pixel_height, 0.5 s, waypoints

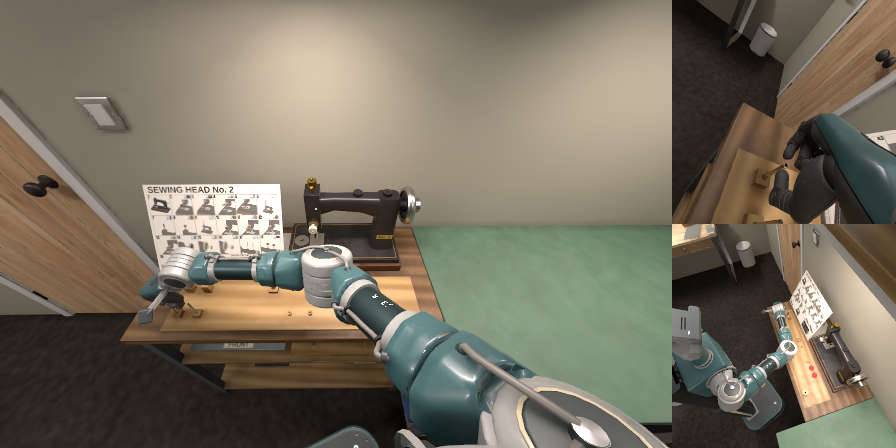R -456 589 290, -11 99 1, -98 -11 16, 6, tips 18 32 106, 18 62 107, 6 43 74, -10 40 66, -21 39 59. Base. Head -21 44. Camera 654, 0 69 72, 100 0 0

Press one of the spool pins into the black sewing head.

R170305060500500500495t500504500i501492500m500500501r500500501l500500500 B500500500
